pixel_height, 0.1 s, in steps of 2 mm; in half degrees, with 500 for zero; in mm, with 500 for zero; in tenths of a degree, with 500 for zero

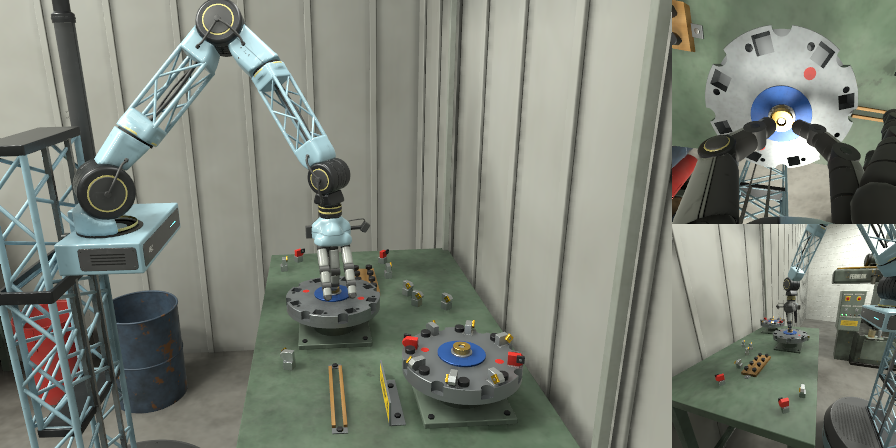R -26 591 1361, 0 100 0, 16 0 -99, 21, tips 0 -23 176, 30 124 157, 0 21 178, -30 125 157. Base. Camera 1595, -1 31 95, 100 3 0

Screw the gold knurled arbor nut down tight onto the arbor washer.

R332278502500449500501t500499500i500500500m500500500r500500500 B500500500
